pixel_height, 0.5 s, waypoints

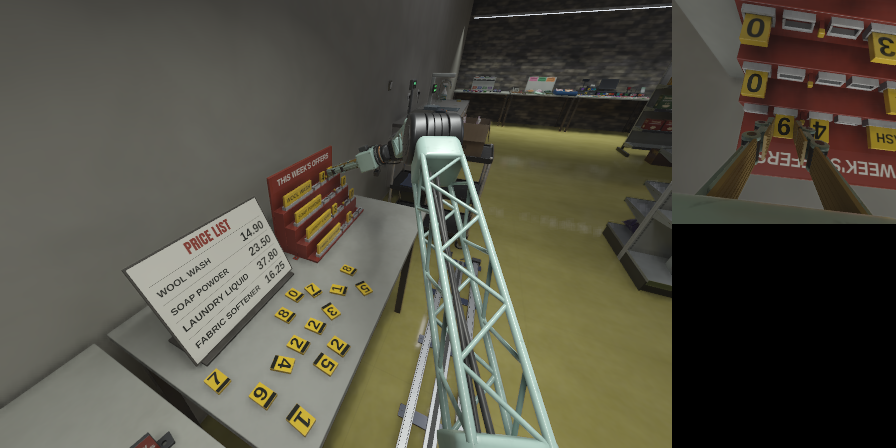R -10 451 1218, -81 43 41, -46 -1 -89, 37. Base. Head -23 32. Camera 689, 0 53 85, 100 0 0

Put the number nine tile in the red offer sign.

R333170236500500499510
